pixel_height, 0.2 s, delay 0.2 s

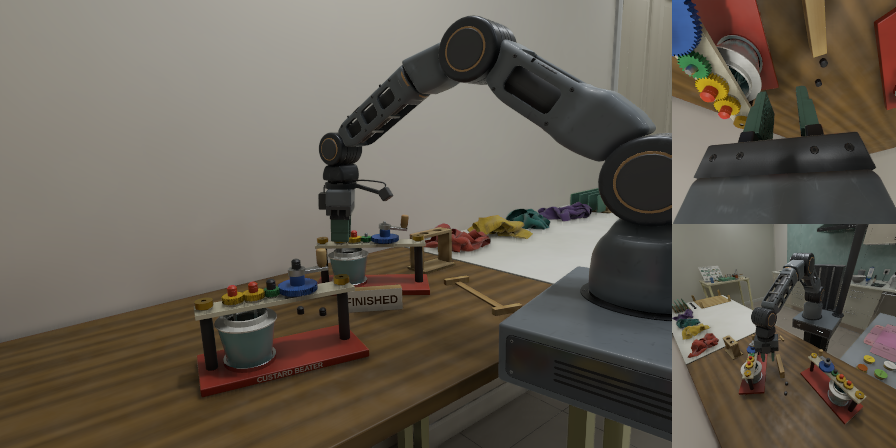R -1 207 938, -5 100 1, -13 0 -99, 30. Base. Camera 365, -1 19 98, 100 6 0

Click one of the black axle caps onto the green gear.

R311268094499500495500 B500500500
